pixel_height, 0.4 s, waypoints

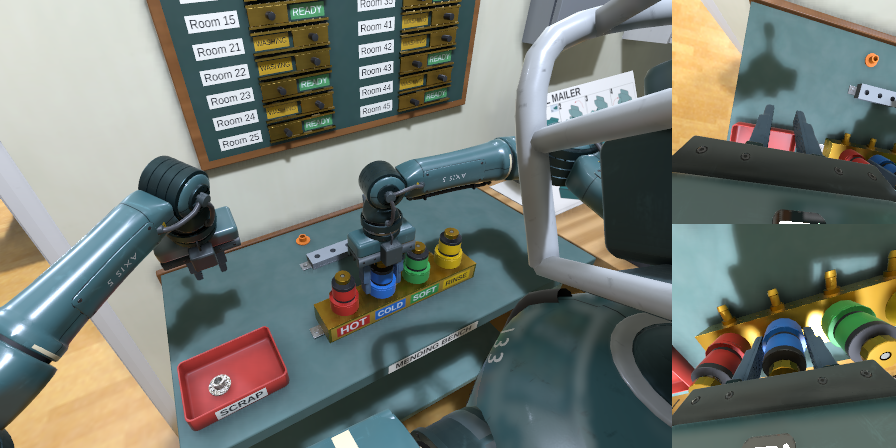R 54 487 475, 1 100 -1, 92 0 39, 53. L -237 391 430, -16 93 33, 90 0 45, 29. Base. Camera 552, -4 59 81, 100 7 0

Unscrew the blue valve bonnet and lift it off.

R381280066499397502515 L209267162 B500500500
